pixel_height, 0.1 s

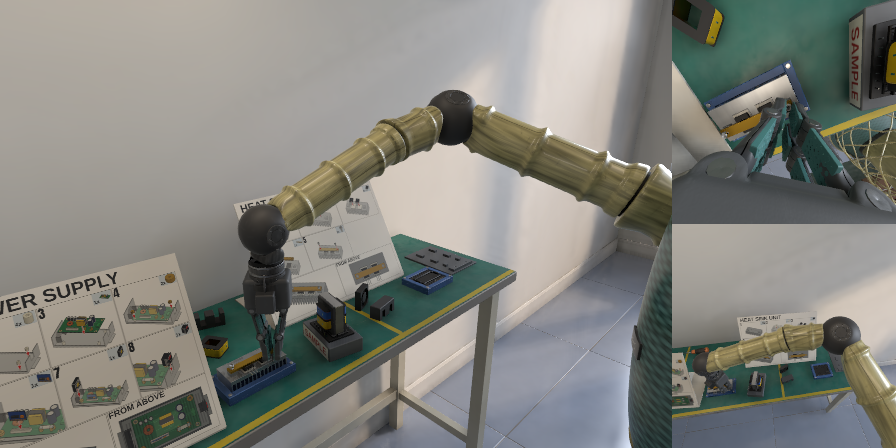R -130 498 736, 0 100 0, 100 0 1, 8. Base. Camera 566, -1 33 94, 100 2 0

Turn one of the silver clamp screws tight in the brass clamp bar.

R272344067500502500493 B500500500
